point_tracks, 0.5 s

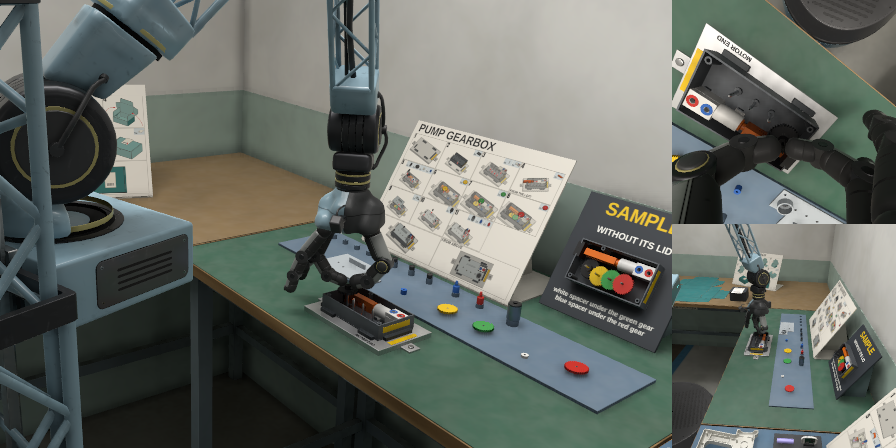R 21 106 1326, -4 95 30, -94 -13 30, 4, tips 0 -15 158, 30 95 176, 0 12 160, -30 100 175. Camera 579, 5 -95 -32
0: (349.9, 218.2, 1.290)
1: (353.2, 284.8, 1.322)
2: (340.4, 282.7, 1.329)
3: (0.000, -0.015, 0.158)
4: (0.030, 0.095, 0.176)
5: (0.000, 0.012, 0.160)
6: (-0.030, 0.100, 0.175)

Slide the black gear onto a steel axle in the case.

0: (349.7, 221.3, 1.292)
1: (352.4, 287.7, 1.324)
2: (341.3, 285.9, 1.331)
3: (0.000, -0.011, 0.156)
4: (0.030, 0.096, 0.176)
5: (0.000, 0.004, 0.156)
6: (-0.030, 0.099, 0.175)
